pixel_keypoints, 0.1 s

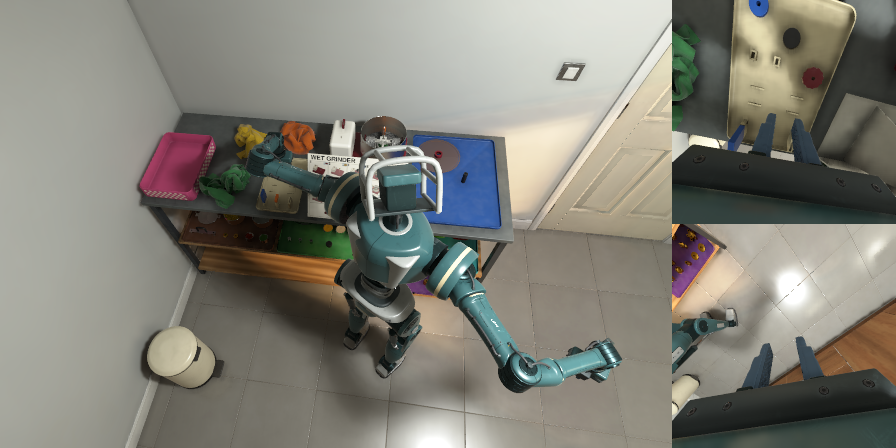R 775 481 1346, 4 52 85, 80 49 -34, 33. L -243 -236 1861, 4 52 85, 99 9 -10, 24. Base. Camera 1578, -4 -52 -85

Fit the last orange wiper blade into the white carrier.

R752705500 L438413497447439497437438497 B500500500
